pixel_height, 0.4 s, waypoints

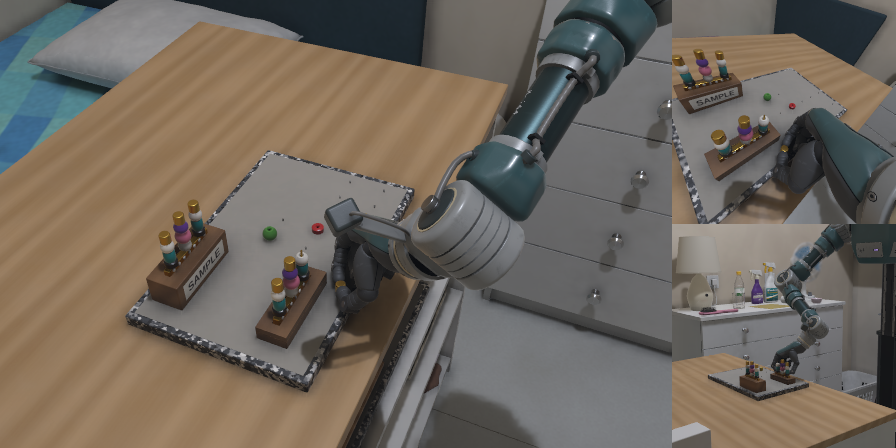R -2 553 488, -41 91 -6, -14 0 99, 2, tips 18 33 106, 19 56 108, 6 44 69, -10 40 62, -21 39 56. Base. Camera 571, -1 68 73, 100 1 0

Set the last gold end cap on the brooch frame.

R332271048500472500499t500501499i500498499m500500500r500500500l500500500 B500500500
